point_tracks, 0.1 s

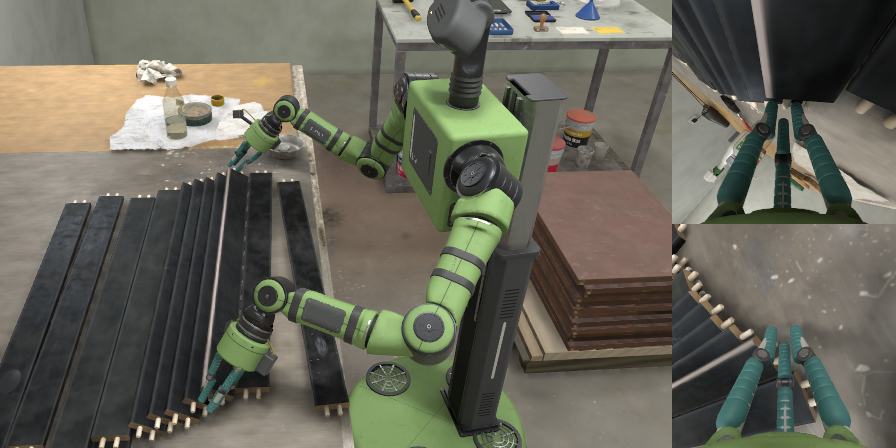R -288 -170 1932, -67 63 39, -7 -57 82, 18. L -227 321 1227, -51 85 10, 56 25 79, 19. Camera 1011, 3 -82 -57
0: (260.7, 134.7, 1.886)
1: (234.0, 166.8, 1.917)
2: (234.7, 160.1, 1.948)
10: (243.1, 344.7, 1.215)
11: (217.7, 400.4, 1.242)
12: (202.6, 399.5, 1.211)

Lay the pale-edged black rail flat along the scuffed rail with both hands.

0: (260.8, 137.0, 1.877)
1: (234.0, 169.1, 1.908)
2: (234.7, 162.4, 1.939)
10: (243.9, 340.8, 1.223)
11: (218.6, 396.2, 1.250)
12: (203.6, 395.2, 1.220)
